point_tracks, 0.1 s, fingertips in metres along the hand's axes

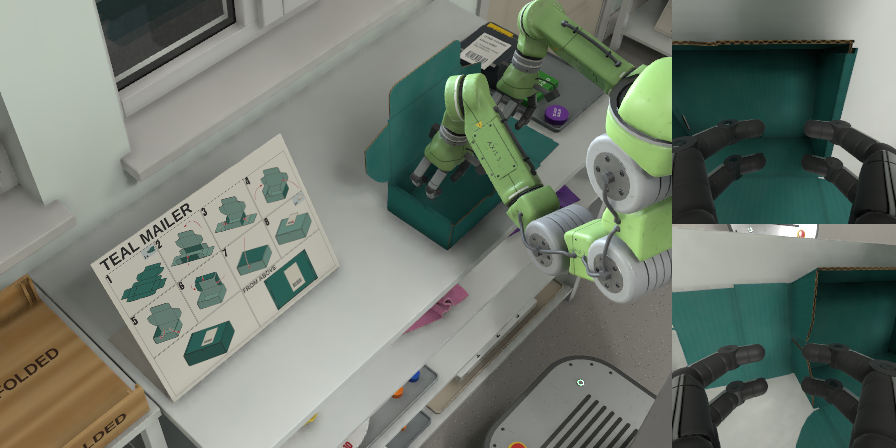R 357 -203 1859, -18 78 60, -68 35 -65, 33, tips 19 -24 131, 18 24 131, -18 24 131, -18 -24 130. L 204 -84 1746, -11 55 82, -71 54 -46, 34, tips 19 25 131, 18 -25 131, -18 -25 131, -18 25 130. Base. Camera 1370, 0 -65 -76
0: (519.9, 78.0, 1.787)
1: (509.5, 124.2, 1.876)
2: (495.9, 130.9, 1.842)
3 thumb: (0.019, -0.024, 0.131)
4 index: (0.018, 0.024, 0.131)
5 middle: (-0.018, 0.024, 0.131)
6 ring: (-0.018, -0.024, 0.130)
10: (450.3, 143.3, 1.647)
11: (428.2, 188.2, 1.734)
12: (445.9, 174.2, 1.759)
13 thumb: (0.019, 0.025, 0.131)
14 index: (0.018, -0.025, 0.131)
15 middle: (-0.018, -0.025, 0.131)
16 ring: (-0.018, 0.025, 0.130)
base: (0.000, 0.000, 0.000)

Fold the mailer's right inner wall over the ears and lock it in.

0: (529.8, 80.6, 1.827)
1: (519.3, 125.4, 1.917)
2: (506.1, 132.3, 1.883)
4 index: (0.018, 0.025, 0.131)
5 middle: (-0.018, 0.025, 0.131)
6 ring: (-0.018, -0.025, 0.130)
10: (451.0, 142.0, 1.686)
11: (435.2, 190.2, 1.767)
12: (452.2, 176.5, 1.791)
13 thumb: (0.018, 0.025, 0.131)
14 index: (0.018, -0.024, 0.131)
15 middle: (-0.018, -0.024, 0.131)
16 ring: (-0.018, 0.024, 0.130)
